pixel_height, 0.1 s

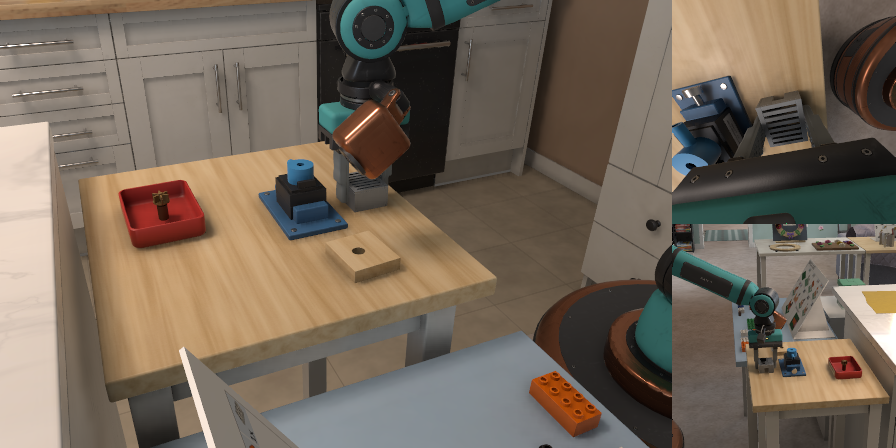R 38 358 736, 0 100 0, 92 0 40, 49. Camera 378, 0 49 87, 100 -1 0

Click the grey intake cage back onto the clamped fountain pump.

R362174039500500500485
